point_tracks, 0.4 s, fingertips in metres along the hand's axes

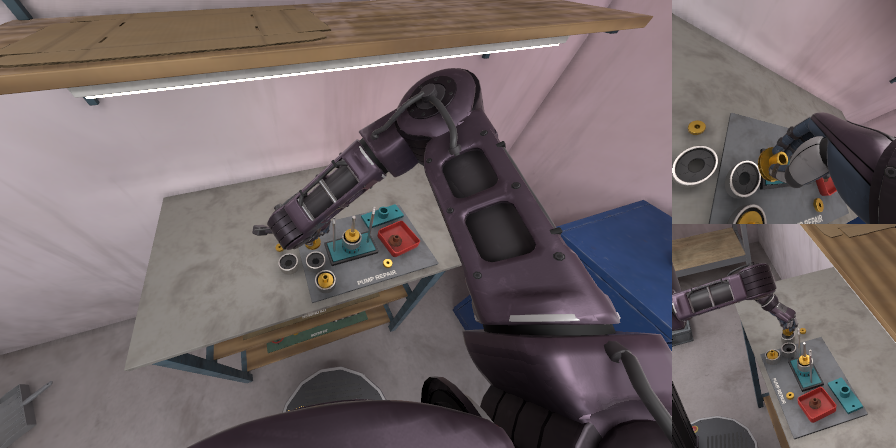R -62 38 579, 0 62 79, 26 -76 60, 10, tips 13 27 104, 21 49 105, 5 50 105, -8 33 49, -18 33 44. Base. Head -7 52. Camera 1522, 0 -62 -78
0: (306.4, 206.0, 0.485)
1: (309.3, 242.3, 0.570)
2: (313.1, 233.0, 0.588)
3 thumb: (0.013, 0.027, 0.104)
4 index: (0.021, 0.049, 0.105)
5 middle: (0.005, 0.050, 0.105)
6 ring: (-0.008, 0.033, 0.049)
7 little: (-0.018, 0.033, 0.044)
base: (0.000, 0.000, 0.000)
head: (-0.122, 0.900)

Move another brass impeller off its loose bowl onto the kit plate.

0: (304.5, 185.8, 0.514)
1: (308.3, 221.8, 0.602)
2: (310.7, 216.3, 0.614)
3 thumb: (0.014, 0.039, 0.101)
4 index: (0.019, 0.043, 0.104)
5 middle: (0.005, 0.044, 0.103)
6 ring: (-0.008, 0.034, 0.048)
7 little: (-0.018, 0.034, 0.043)
